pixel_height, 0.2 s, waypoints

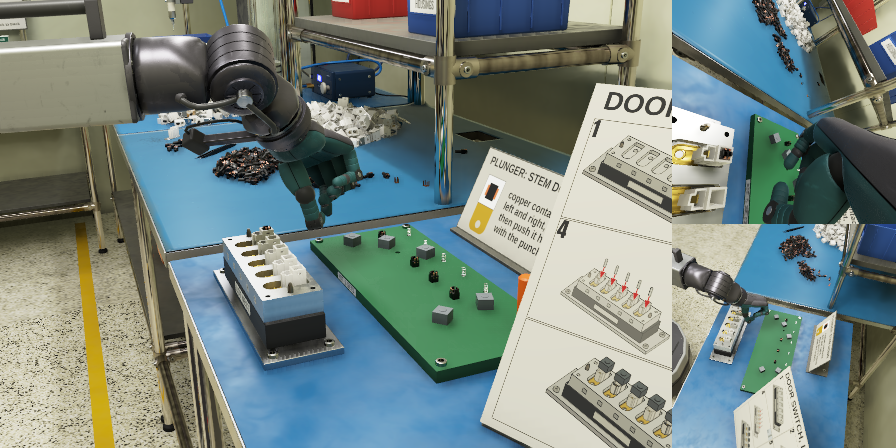R -19 290 819, 31 95 -8, 26 0 97, 4, tips 18 31 104, 18 64 105, 6 37 87, -9 32 78, -19 32 70. Base. Camera 368, -1 34 94, 100 4 0

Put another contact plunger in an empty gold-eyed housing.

R358228068499542499501t499500500i500500500m500500500r500500500l500500501 B500500500
